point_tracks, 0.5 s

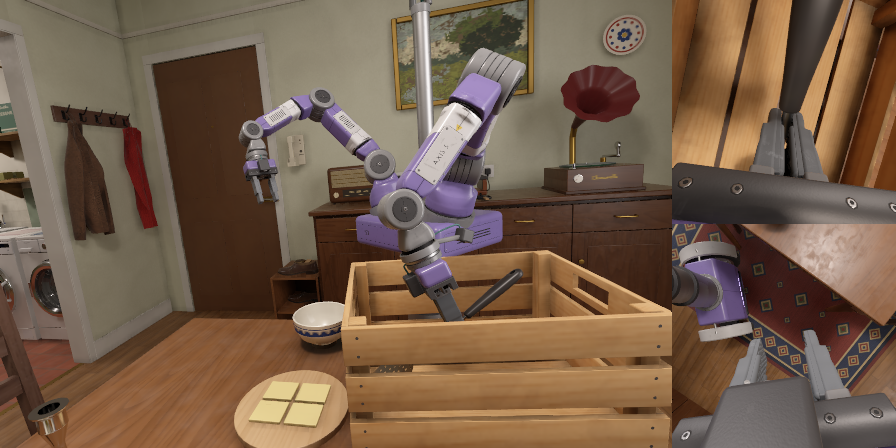R -215 -81 1083, 28 95 -15, -84 17 -51, 40. L 209 176 596, 44 90 3, -2 4 -100, 8. Camera 418, -9 -98 -17
0: (257.7, 162.6, 1.102)
1: (276.0, 196.2, 1.099)
2: (258.0, 198.7, 1.068)
10: (424.6, 262.4, 0.593)
11: (457.2, 326.6, 0.582)
12: (452.0, 321.2, 0.610)

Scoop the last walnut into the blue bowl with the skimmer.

10: (449.5, 267.4, 0.593)
11: (467.2, 335.3, 0.590)
12: (462.9, 330.9, 0.609)
